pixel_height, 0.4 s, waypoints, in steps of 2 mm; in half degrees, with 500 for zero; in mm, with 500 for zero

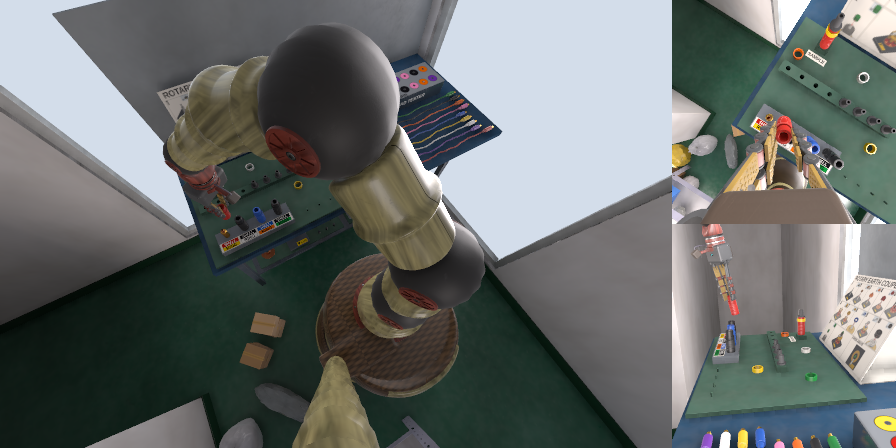R -343 668 361, -19 98 10, 44 -1 90, 23. Camera 1736, 0 91 42, 100 0 0

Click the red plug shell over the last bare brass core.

R212218525500500501491
